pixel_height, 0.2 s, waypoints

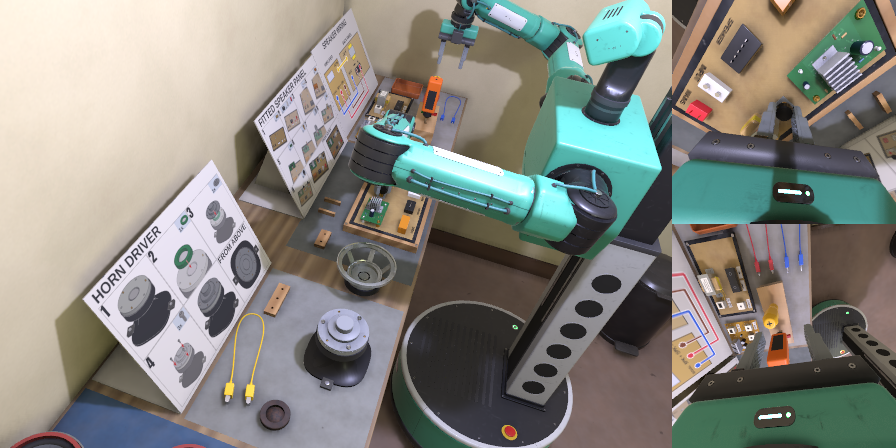R 453 694 1582, 1 100 -1, 96 -1 -28, 58. L 243 900 1158, -1 100 0, -96 -1 -28, 23. Base. Camera 950, 8 67 74, 99 -12 0

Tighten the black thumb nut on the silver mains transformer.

R449061256 L382188050500505500515 B500500500
